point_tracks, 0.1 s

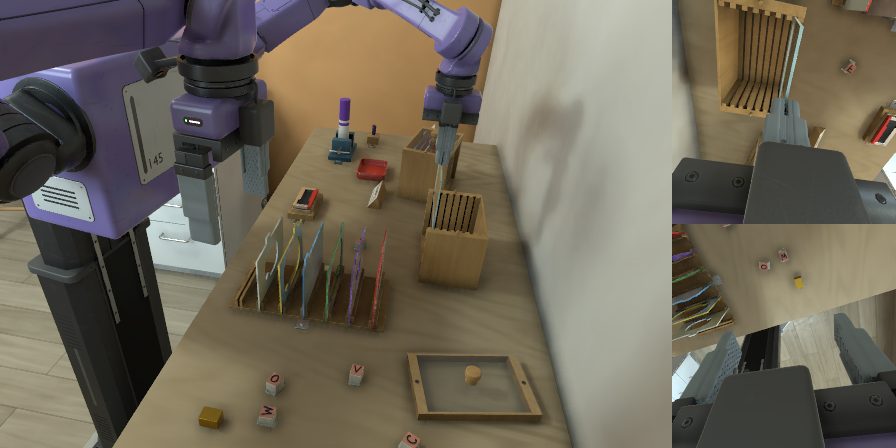R -109 -20 498, -3 84 53, -33 50 -80, 94. L 199 -127 885, -3 84 54, -98 -13 14, 2. Base. Camera 593, 4 -84 -53
0: (220.4, 90.4, 0.434)
1: (256.3, 181.0, 0.544)
2: (201.2, 231.9, 0.452)
10: (452.6, 91.1, 0.820)
11: (436.0, 154.4, 0.886)
12: (447.9, 155.7, 0.883)
base: (0.000, 0.000, 0.000)

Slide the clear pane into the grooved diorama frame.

0: (220.2, 90.6, 0.434)
1: (256.2, 181.1, 0.544)
2: (201.0, 232.1, 0.452)
10: (449.6, 109.3, 0.837)
11: (434.0, 170.1, 0.903)
12: (444.7, 171.3, 0.900)
